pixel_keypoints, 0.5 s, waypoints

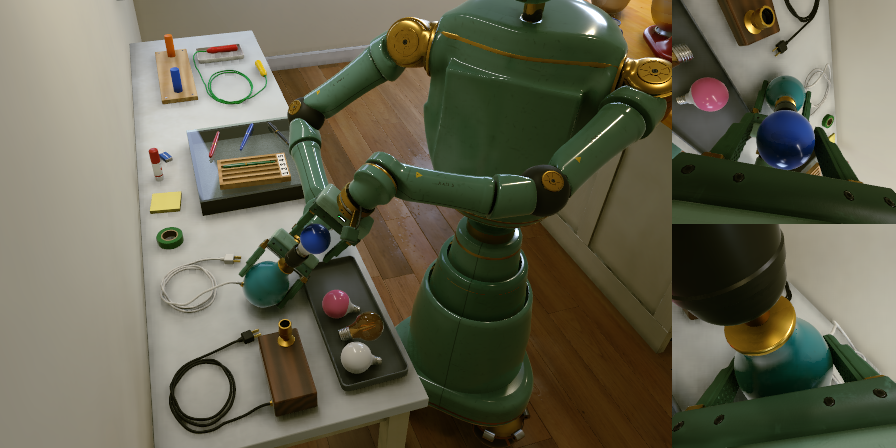R -154 135 1243, -61 75 -25, -74 -65 -16, 95. L -45 36 1145, -59 56 59, -76 -64 -15, 72. Camera 1750, 0 -77 -64

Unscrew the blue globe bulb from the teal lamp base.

R462528500443613498411572501 L513473500475500532477553467
